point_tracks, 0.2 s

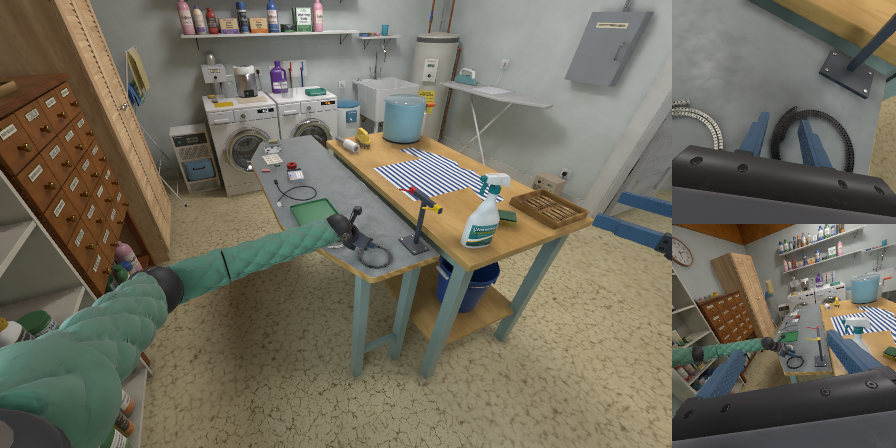R 455 -23 466, -59 -41 69, 81 -33 49, 110. L 115 67 1060, 53 26 81, 69 43 -59, 40. Camera 1509, 0 -81 -59
0: (731.0, 243.2, 0.383)
1: (602.5, 222.1, 0.435)
2: (629.0, 197.2, 0.498)
10: (350.3, 233.8, 0.964)
11: (372.4, 245.2, 1.043)
12: (360.1, 237.6, 1.078)

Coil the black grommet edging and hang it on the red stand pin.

0: (731.3, 243.3, 0.383)
1: (602.7, 222.2, 0.434)
2: (629.2, 197.2, 0.498)
10: (350.5, 234.7, 0.966)
11: (372.6, 246.0, 1.045)
12: (360.3, 238.4, 1.080)
